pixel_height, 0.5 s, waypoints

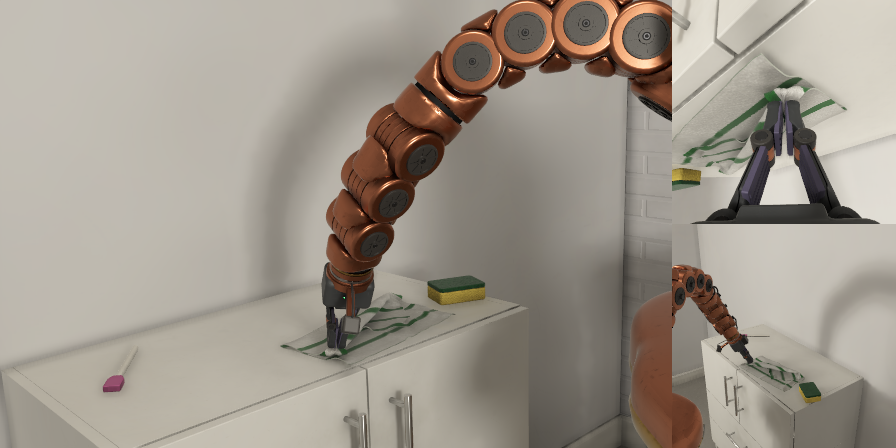R -19 418 1179, -18 88 45, -98 -15 -12, 2. Camera 449, -1 20 98, 100 5 0

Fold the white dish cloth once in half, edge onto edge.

R336334033500500500520
